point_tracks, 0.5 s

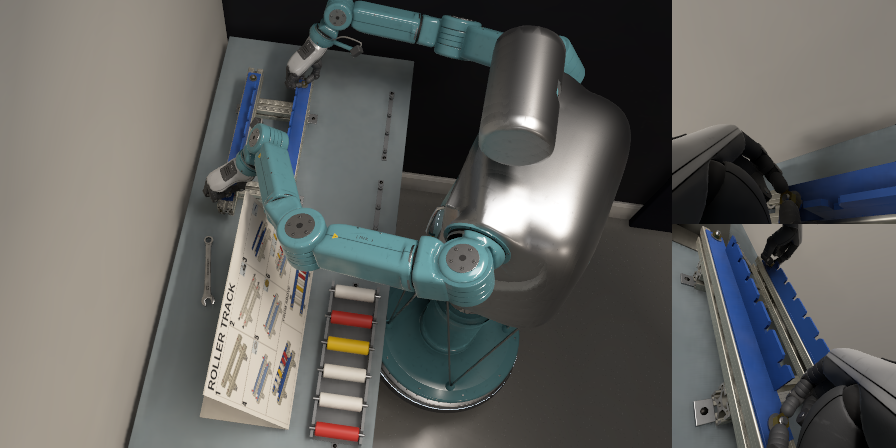R -82 -352 1817, -4 42 91, -86 45 -25, 2, tips 17 34 107, 18 59 109, 6 43 74. L -253 -69 1676, -4 42 91, 93 -32 19, 3, tips 17 -34 107, 18 -59 108, 7 -43 74. Base. Camera 2365, 4 -42 -91
0: (302.4, 53.6, 1.708)
1: (306.2, 81.9, 1.820)
2: (298.5, 85.5, 1.814)
3: (0.017, 0.034, 0.107)
4: (0.018, 0.059, 0.109)
5: (0.006, 0.043, 0.074)
10: (220.8, 168.3, 1.567)
11: (230.9, 191.8, 1.678)
12: (221.6, 194.9, 1.674)
13: (0.017, -0.034, 0.107)
14: (0.018, -0.059, 0.108)
15: (0.007, -0.043, 0.074)
base: (0.000, 0.000, 0.000)

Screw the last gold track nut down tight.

0: (303.5, 53.6, 1.710)
1: (307.3, 85.2, 1.817)
2: (300.1, 82.1, 1.820)
3: (0.019, 0.046, 0.099)
4: (0.021, 0.045, 0.101)
5: (0.006, 0.043, 0.069)
10: (225.1, 161.0, 1.576)
11: (228.2, 195.1, 1.673)
12: (220.8, 191.3, 1.676)
13: (0.019, -0.048, 0.099)
14: (0.020, -0.045, 0.101)
15: (0.007, -0.043, 0.069)
